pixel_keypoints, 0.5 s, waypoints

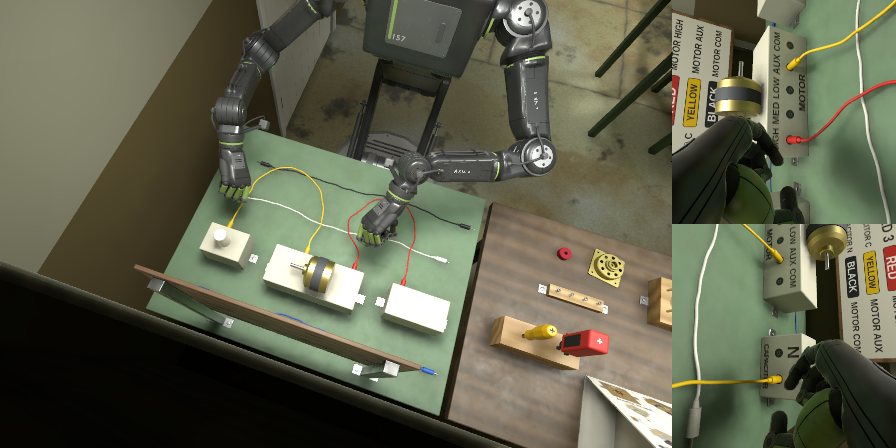R -287 -81 1063, -49 57 66, 52 80 -30, 13, tips 18 27 107, 18 67 108, 6 44 74, -10 40 66, -21 39 60. L 114 50 1021, 18 78 60, 93 -34 16, 13, tips 18 -27 106, 17 -67 108, 6 -44 74, -10 -40 66, -22 -39 59. Base. Camera 1057, 2 -37 -93

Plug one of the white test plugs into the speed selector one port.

R411421522397438538396457533t499499500i500500500m500500500r500500500l500500500 L575501513590532528582550521t500500500i500500500m500500499r500499500l501500499 B500500500
